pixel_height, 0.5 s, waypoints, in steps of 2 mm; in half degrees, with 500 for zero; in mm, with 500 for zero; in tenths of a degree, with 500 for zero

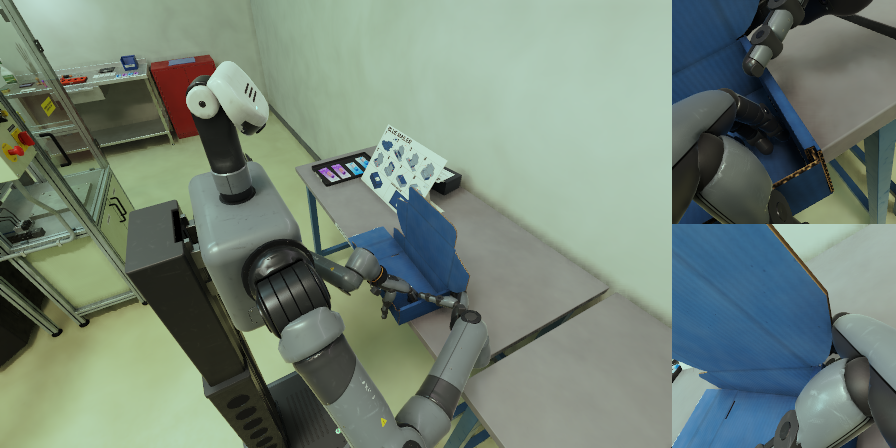R 263 761 583, -59 26 77, 81 13 58, 93, tips 19 -7 124, 29 101 125, 6 103 124, -18 105 120. L 157 829 558, 6 96 -27, -96 -2 -29, 84, tips 17 5 124, 28 -97 125, 6 -96 125, -17 -100 121. Base. Camera 1737, -3 64 77, 100 5 0

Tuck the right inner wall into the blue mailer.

R434287489500507500502t498497500i500502500m500499501r500496502 L398307456498502501469t500479501i499511501m500507499r501511500 B500500499
